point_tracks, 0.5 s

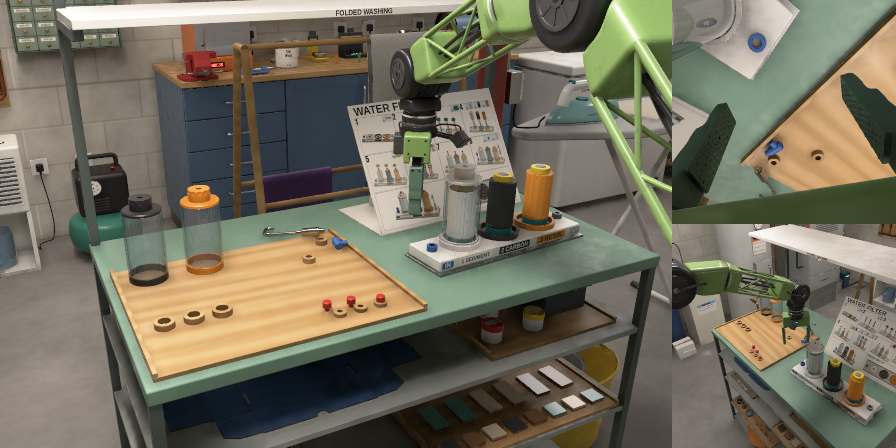R 153 -47 1297, 1 93 38, -16 37 -91, 94. Base. Camera 592, 0 -93 -38
0: (417.4, 137.6, 1.252)
1: (416.2, 188.6, 1.350)
2: (413.4, 208.9, 1.245)
base: (0.000, 0.000, 0.000)

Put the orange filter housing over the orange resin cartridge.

0: (414.3, 144.9, 1.254)
1: (411.9, 195.3, 1.352)
2: (412.0, 216.2, 1.247)
